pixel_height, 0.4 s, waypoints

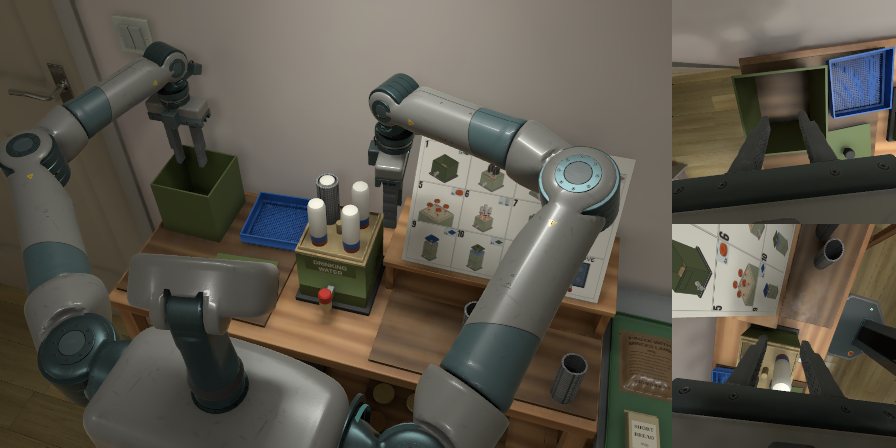R 73 896 890, 0 100 0, -23 0 -97, 52. L -378 977 1161, 1 100 0, 96 -1 -29, 46. Base. Camera 1175, -3 72 69, 100 4 0

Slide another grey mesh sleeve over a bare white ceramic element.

R460276190499461500502 L191158198 B500500500
